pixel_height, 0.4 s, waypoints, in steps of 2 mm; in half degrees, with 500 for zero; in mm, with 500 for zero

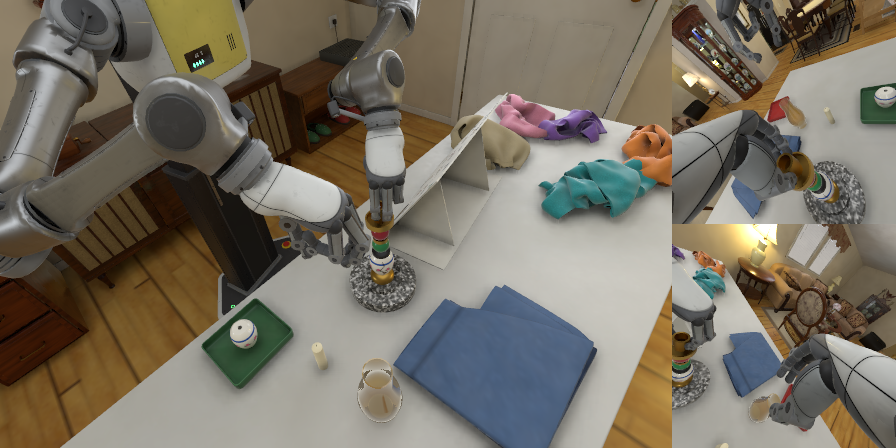R -56 348 302, 0 100 0, 97 0 -24, 39, tips 14 23 134, 25 78 136, 7 78 136, -11 44 71. L 29 457 497, 0 100 1, -2 -1 100, 22, tips 16 -32 134, 25 -71 135, 7 -68 135, -11 -44 66. Camera 1492, -9 70 71, 99 12 0

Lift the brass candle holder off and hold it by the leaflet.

R325250572500499500499t500500500r500500500 L378206518499414499485t501487496i499505498m500505498r500499495
